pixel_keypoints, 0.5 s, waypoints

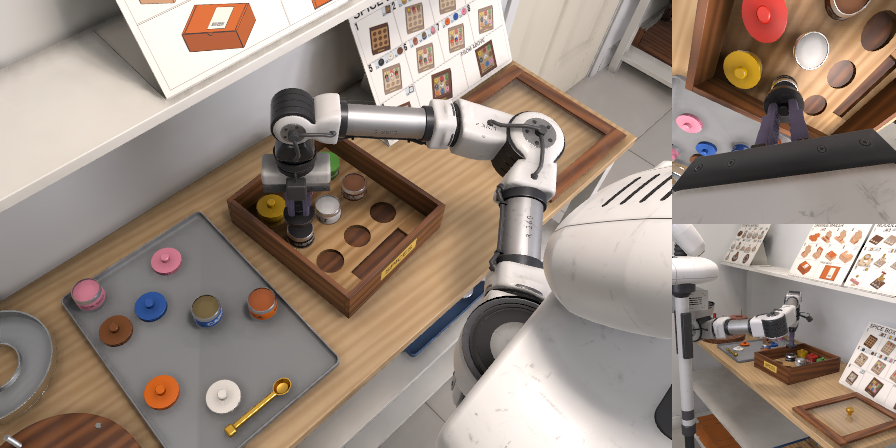R -67 -29 1069, -1 59 81, 100 -2 3, 14. Base. Camera 967, 1 -58 -82

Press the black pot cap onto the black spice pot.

R460424520457488518468487518 B500500500
